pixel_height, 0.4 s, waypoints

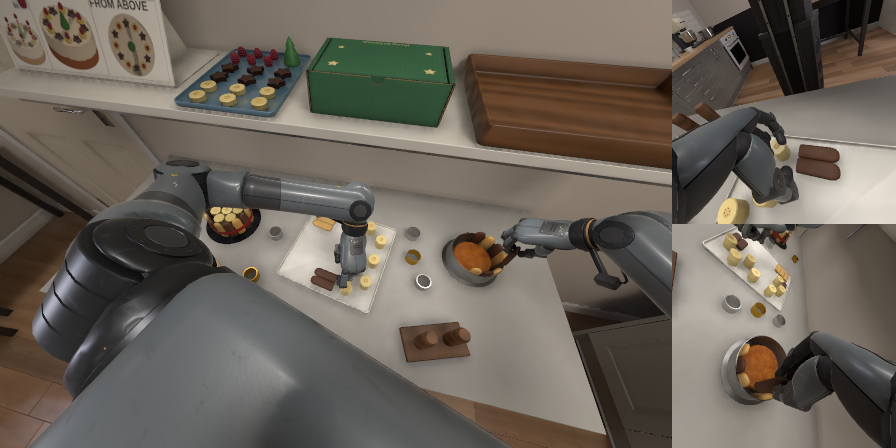R 463 514 265, 23 97 10, -76 11 63, 8, tips 17 33 124, 25 58 125, 6 58 125, -13 40 64. L 9 593 244, -26 97 3, -23 -9 97, 19, tips 17 -22 107, 26 -70 109, 6 -43 75, -13 -40 67. Base. Head 30 56. Camera 659, 0 83 56, 100 0 0

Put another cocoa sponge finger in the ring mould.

R516250145500500500492t501503499i500499500m500498499r500500500 L329268049481549473500t500501500i500500500m500500499r500500500 B500500500
